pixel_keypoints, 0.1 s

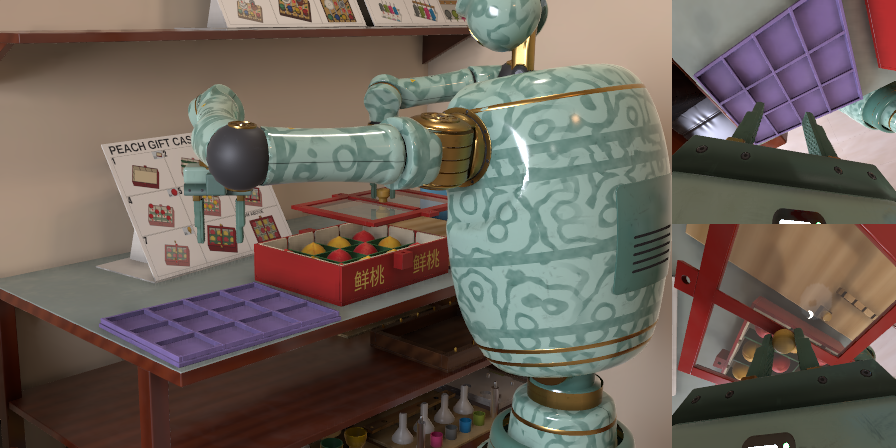R 103 -68 1985, 0 97 22, 100 0 -1, 29. L -196 19 1548, 0 97 23, 100 -1 1, 54. Base. Camera 523, 0 -97 -22

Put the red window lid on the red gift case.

R536376475528460474544460475 L382411500 B500500500
